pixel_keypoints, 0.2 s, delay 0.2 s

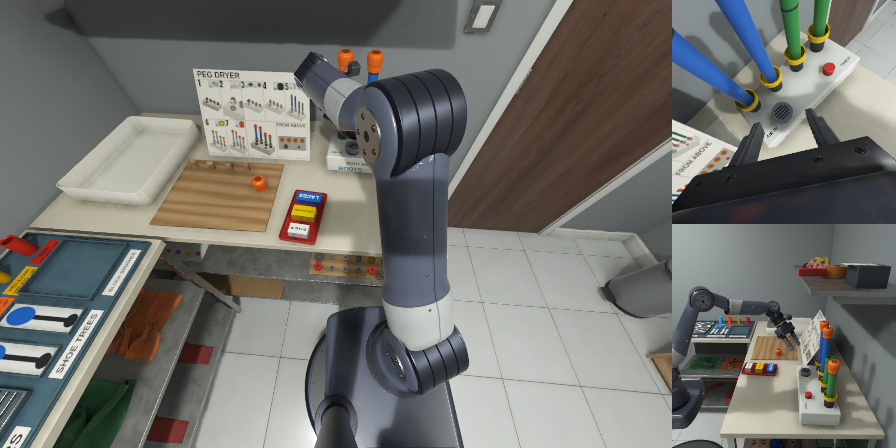R 40 -314 701, 38 0 92, 80 49 -33, 62. Base. Head 0 56. Camera 643, 0 -56 -83

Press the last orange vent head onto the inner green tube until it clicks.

R463346518473363515494378516 B500500500
